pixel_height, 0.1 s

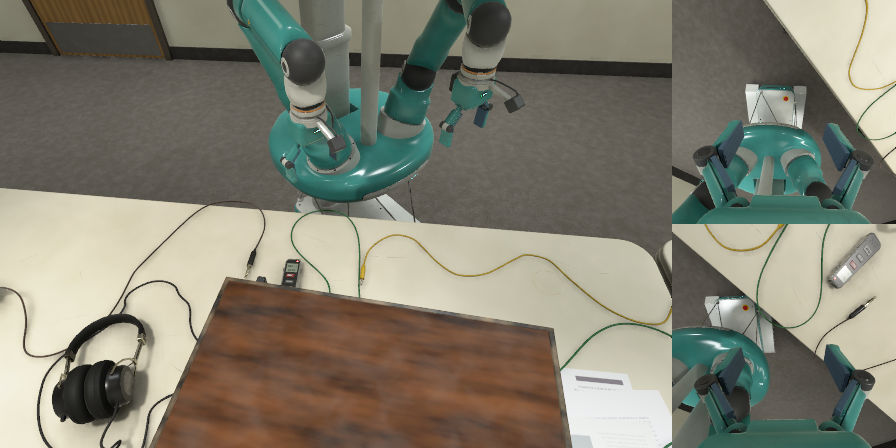R -66 562 648, 0 100 0, -80 0 -60, 96. L 255 546 726, 0 100 0, -80 0 -60, 96. Camera 736, -3 75 66, 100 4 0

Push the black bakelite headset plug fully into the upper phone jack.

R314175154500500500500 L459141170
